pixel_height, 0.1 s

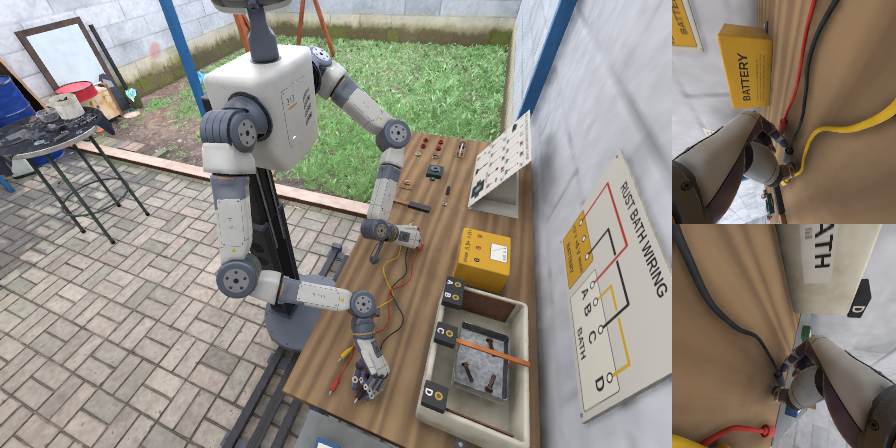R 21 878 283, -46 69 -55, 77 0 -64, 14, tips 14 26 125, 15 67 126, 6 44 74, -10 40 66, -21 39 59. L 234 879 807, 28 69 67, -92 0 39, 14, tips 14 -27 125, 15 -67 126, 6 -44 74, -10 -40 66, -21 -39 60. Base. Camera 891, -4 69 72, 100 5 0

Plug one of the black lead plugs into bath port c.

R361390010500500500495t502507500i501494500m500500500l501500499 L409240010500500501496t502494500i501506500m500500499l500500500 B500500500
